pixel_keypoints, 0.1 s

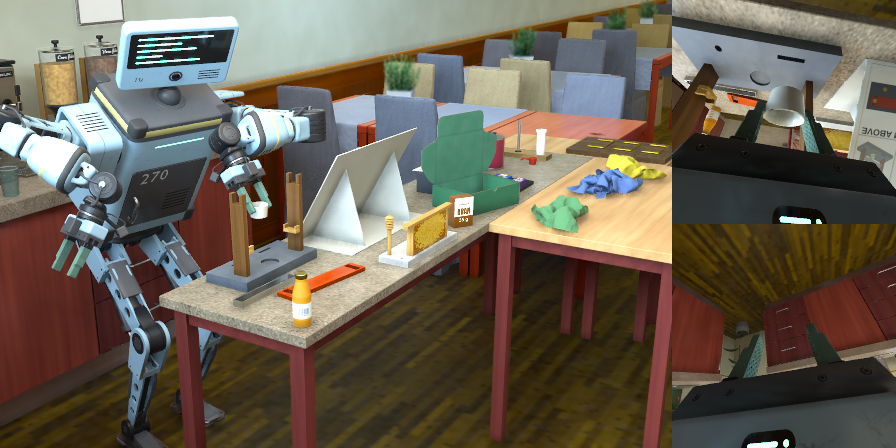R -624 103 1950, -40 90 -17, 72 19 -67, 60. L -205 -47 2260, 46 89 -8, 63 -26 74, 50. Base. Camera 791, -1 -95 -31

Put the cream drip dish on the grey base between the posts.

R254495500 L405424489433479489418487491
